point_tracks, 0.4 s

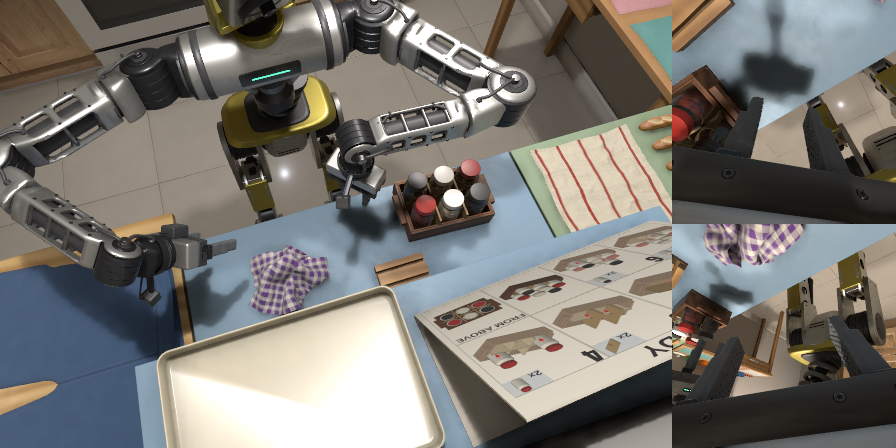R -245 35 869, 45 -12 89, -89 -12 44, 82. L 43 -63 953, 4 39 92, -86 -45 23, 40. Base. Camera 1849, -4 -39 -92
0: (162.9, 251.4, 0.763)
1: (231.5, 244.3, 0.847)
2: (191.8, 237.0, 0.891)
10: (354.8, 166.1, 0.843)
11: (342.9, 188.0, 0.960)
12: (367.0, 200.1, 0.946)
base: (0.000, 0.000, 0.000)

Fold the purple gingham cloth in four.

0: (155.7, 264.9, 0.784)
1: (226.2, 254.3, 0.851)
2: (195.8, 238.2, 0.900)
10: (329.0, 179.4, 0.847)
11: (321.1, 200.4, 0.963)
12: (342.9, 211.5, 0.951)
